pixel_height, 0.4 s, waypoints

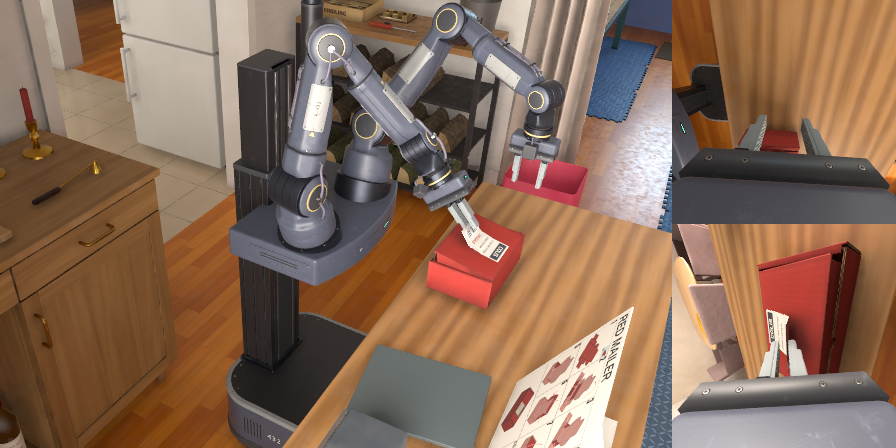R 343 862 1322, 59 74 -33, -65 67 35, 12. L 509 828 1483, -1 100 0, 86 1 -51, 50. Base. Camera 990, 2 55 83, 100 -3 0

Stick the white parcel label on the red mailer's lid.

R467220135500500500500 L526179162500500500500
